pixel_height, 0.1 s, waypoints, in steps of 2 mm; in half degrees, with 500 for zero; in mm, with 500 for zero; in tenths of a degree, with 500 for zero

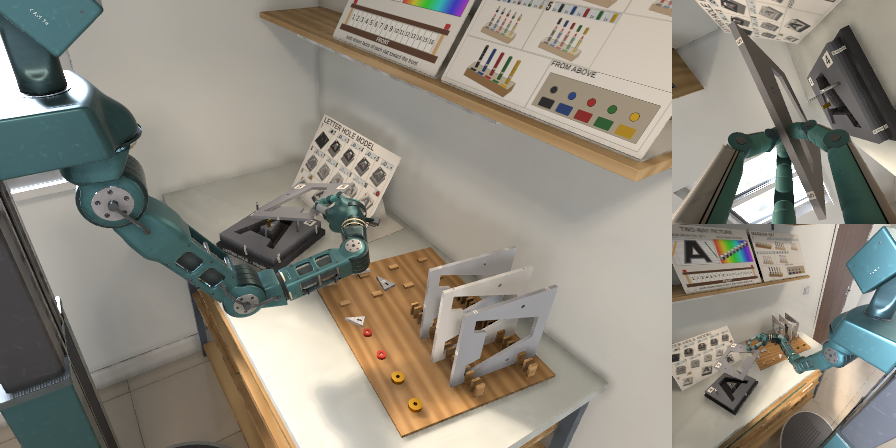R -30 662 1102, -53 18 83, -63 58 -52, 1, tips 0 -6 152, 13 8 152, -5 3 151. Base. Camera 1713, 0 55 83, 100 -1 0

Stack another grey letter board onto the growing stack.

R296210503511500511542t500532475i461478464m535479463 B500500500
